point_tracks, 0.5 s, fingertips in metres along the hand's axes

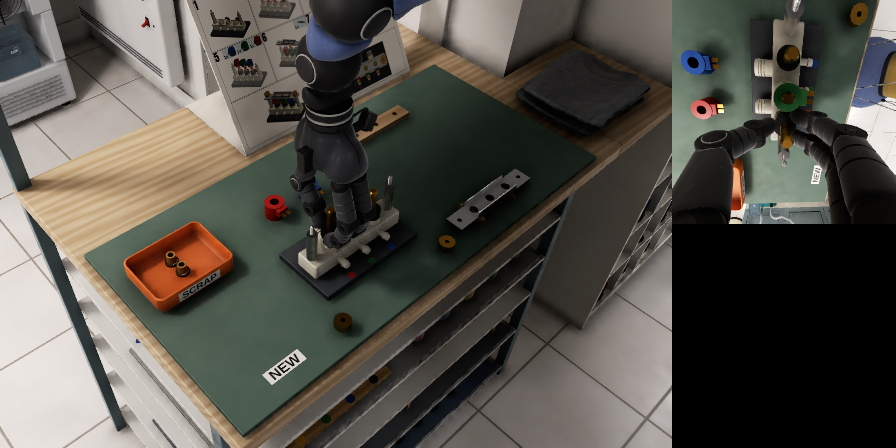R -9 0 964, 0 73 68, 68 50 -53, 16, tips 0 -21 176, 15 17 178, -15 17 178. Base. Camera 785, 4 -69 -72
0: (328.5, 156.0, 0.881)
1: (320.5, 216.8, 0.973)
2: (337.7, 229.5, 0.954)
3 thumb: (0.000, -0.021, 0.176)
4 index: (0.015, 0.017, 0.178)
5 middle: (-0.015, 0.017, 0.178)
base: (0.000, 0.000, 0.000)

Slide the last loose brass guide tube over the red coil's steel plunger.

0: (328.6, 159.1, 0.886)
1: (324.1, 221.9, 0.973)
2: (334.2, 229.4, 0.962)
3 thumb: (0.000, -0.005, 0.170)
4 index: (0.015, 0.006, 0.174)
5 middle: (-0.015, 0.006, 0.174)
